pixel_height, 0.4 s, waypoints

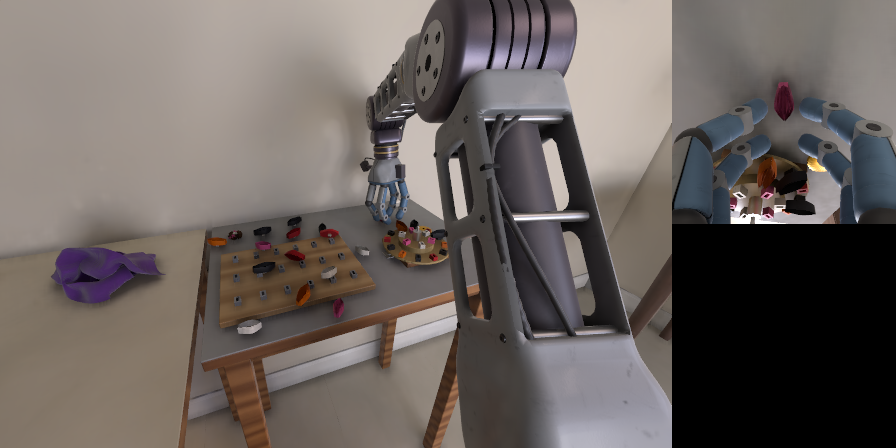R 136 315 642, 10 99 -11, 78 -1 62, 26, tips 19 -21 147, 18 21 146, -18 21 147, -18 -21 147. Base. Head -19 28. Camera 344, 0 47 88, 100 0 0

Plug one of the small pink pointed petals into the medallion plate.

R387216024500500500497t500503500i500498500m500497500r500504500 B500500500
